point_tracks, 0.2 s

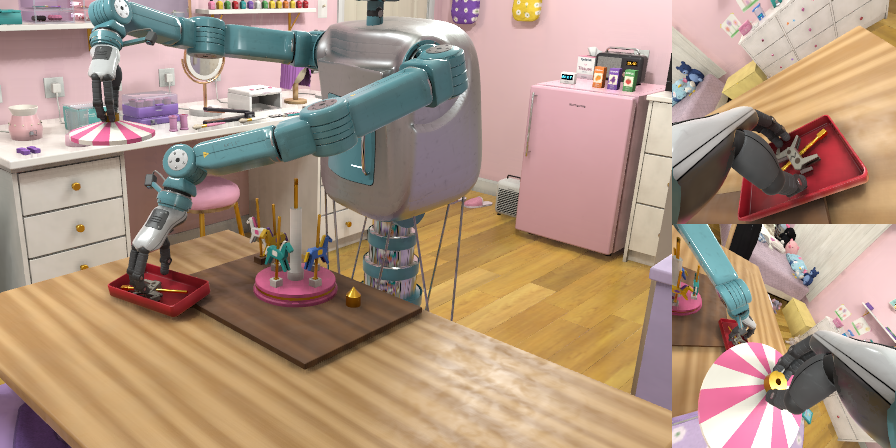R -467 -228 1457, -2 94 33, -1 33 -94, 22, tips 16 24 124, 24 62 126, 6 60 126. L -346 101 1338, -5 89 45, 37 -40 84, 56, tips 15 -11 124, 24 -82 125, 7 -82 125. Base. Camera 587, 2 -94 -33
0: (103.5, 53.0, 1.417)
1: (111.8, 110.7, 1.477)
2: (105.3, 114.4, 1.437)
3: (0.016, 0.024, 0.124)
4: (0.024, 0.062, 0.126)
5: (0.006, 0.060, 0.126)
10: (148.0, 219.9, 1.284)
11: (163.8, 267.3, 1.370)
12: (140.1, 286.0, 1.306)
13: (0.015, -0.011, 0.124)
14: (0.024, -0.082, 0.125)
15: (0.007, -0.082, 0.125)
base: (0.000, 0.000, 0.000)

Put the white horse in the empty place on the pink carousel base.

0: (103.6, 52.8, 1.417)
1: (110.7, 111.1, 1.470)
2: (106.6, 113.5, 1.444)
3: (0.018, 0.047, 0.117)
4: (0.022, 0.048, 0.121)
5: (0.006, 0.051, 0.122)
10: (148.5, 209.4, 1.277)
11: (164.7, 258.0, 1.362)
12: (140.9, 275.9, 1.300)
14: (0.024, -0.081, 0.125)
15: (0.006, -0.082, 0.125)
